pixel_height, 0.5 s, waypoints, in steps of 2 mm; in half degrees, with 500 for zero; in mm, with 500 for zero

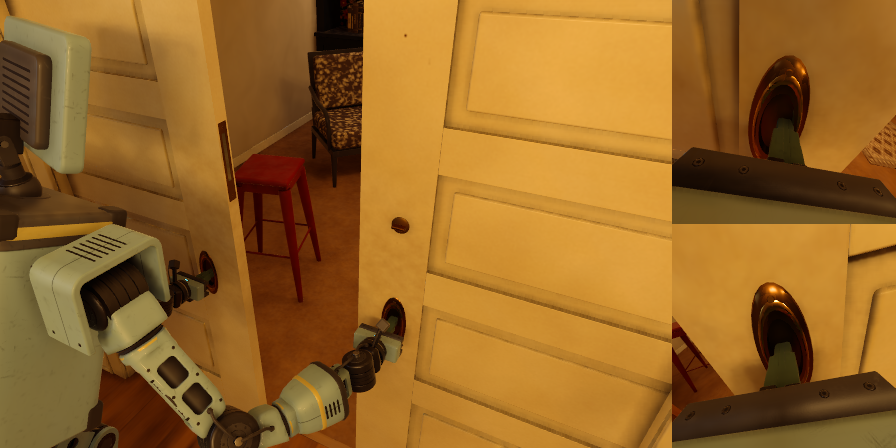R 136 862 884, 45 15 88, 89 -1 -46, 0. L -403 918 1164, 46 19 87, 88 0 -47, 0. Camera 1676, -1 54 84, 100 1 0

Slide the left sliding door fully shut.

R392321406500500500500 L220275379499509501501
